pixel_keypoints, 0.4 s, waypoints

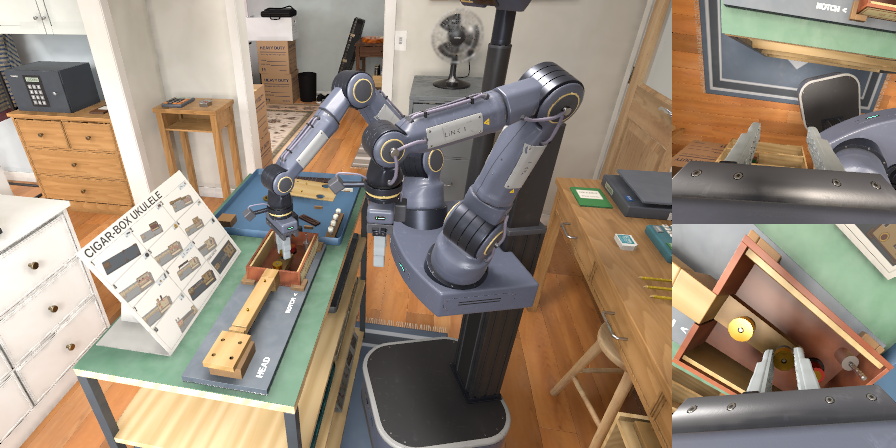R -147 78 1237, 1 86 51, -52 -43 74, 24. L 88 53 868, 2 86 51, 16 -51 85, 58. Base. Camera 1606, -2 -86 -51

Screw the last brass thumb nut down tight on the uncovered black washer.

R444485500444545502450535498 L545458500 B500500500
